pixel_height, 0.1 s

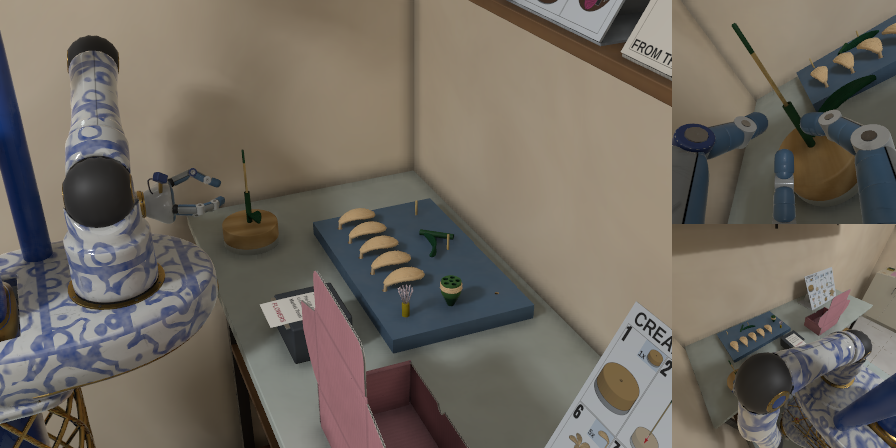R -290 835 1632, 96 5 29, 10 86 -49, 32, tips 0 -24 147, 21 12 146, -21 12 147. Base. Camera 958, -2 49 87, 100 4 0

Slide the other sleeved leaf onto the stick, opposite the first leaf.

R203180168497503515501t500500500i500500500m500500500 B500500500
